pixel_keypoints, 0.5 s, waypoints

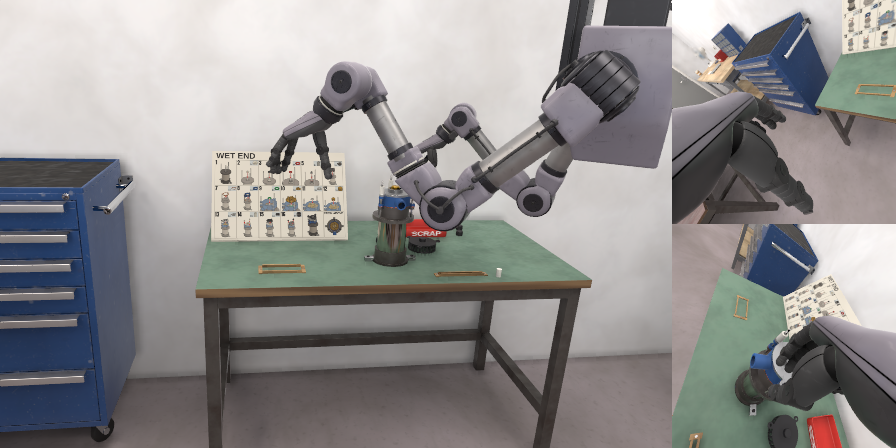R 264 -146 1644, -5 95 31, -95 -14 29, 26, tips 15 26 125, 22 68 125, 5 67 126, -11 40 66, -27 38 60. L -70 -117 1157, -4 95 30, 90 17 -41, 96, tips 15 12 123, 26 -105 124, 5 -106 125, -16 -106 122, -40 -102 103. Base. Camera 653, 4 -95 -30

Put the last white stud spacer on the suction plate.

R637433510638491505625486513t500500500i500500500m500499500r500500500l500500500 L469336500491424500445414500t500500500i500500500m500500500 B500500500
